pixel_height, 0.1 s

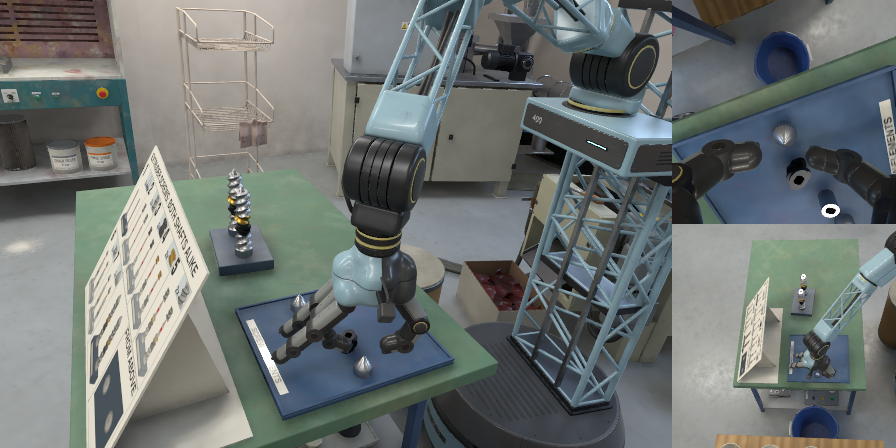R 74 478 531, 1 100 0, -100 1 -4, 40, tips 0 -33 158, 30 123 158, 0 30 160, -30 117 163. Camera 532, 3 46 89, 100 -6 0

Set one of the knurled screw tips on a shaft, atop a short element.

R362359030t500500500i500502499m500500500r500507493
